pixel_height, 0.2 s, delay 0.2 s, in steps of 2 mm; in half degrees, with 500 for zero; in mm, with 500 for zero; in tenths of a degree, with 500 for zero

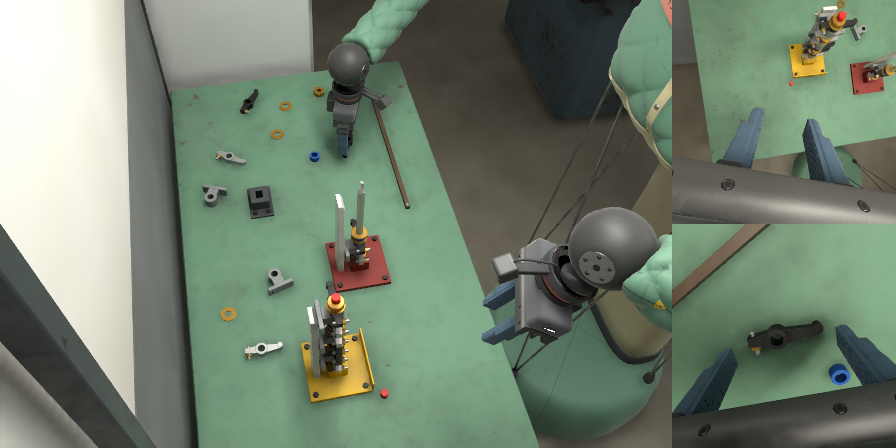R 28 1178 1089, 0 100 0, -18 0 -98, 97. L 205 791 407, -42 90 7, 15 0 99, 40. Base. Camera 1981, 0 82 58, 100 0 0

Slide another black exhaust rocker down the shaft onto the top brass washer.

R346133400500504500500 L493318595500500500500 B500500500
